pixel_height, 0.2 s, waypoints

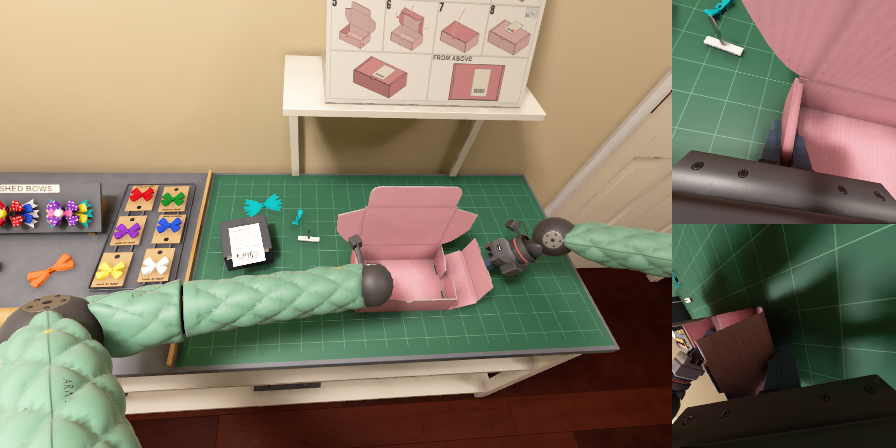R 407 754 425, -61 79 -1, 79 61 5, 0. L 104 771 421, -4 82 58, 100 1 6, 9. Base. Camera 796, 6 80 60, 100 -7 0

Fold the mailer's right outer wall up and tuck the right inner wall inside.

R466267055511508496505 L354271023501500500491 B500500500
